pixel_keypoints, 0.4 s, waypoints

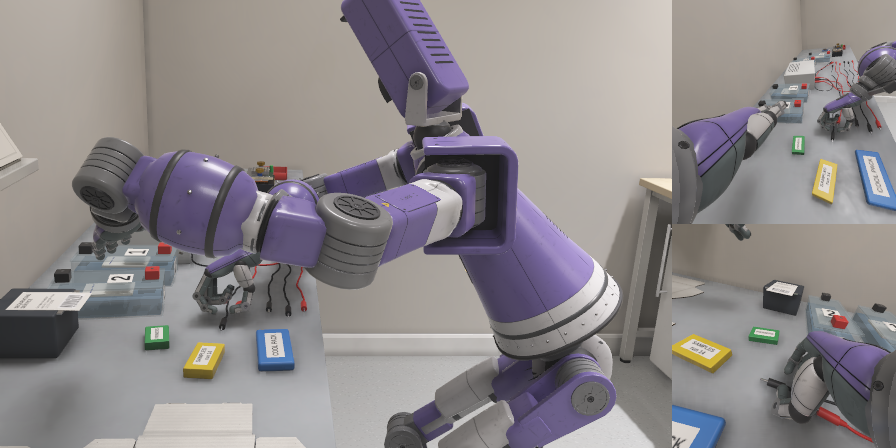R -204 168 1231, -2 99 -15, -100 -2 -4, 10, tips 17 29 106, 18 65 108, 6 44 74, -10 40 66. L -267 72 980, 28 83 49, 63 23 -74, 30, tips 56 -104 75, 27 -144 97, 4 -154 102, -17 -145 97. Base. Camera 518, 4 -96 -27

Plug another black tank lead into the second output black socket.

R390556499397654499377654499t500500500i500500500m500500500r500500499 Li500500500r500500501 B500500500
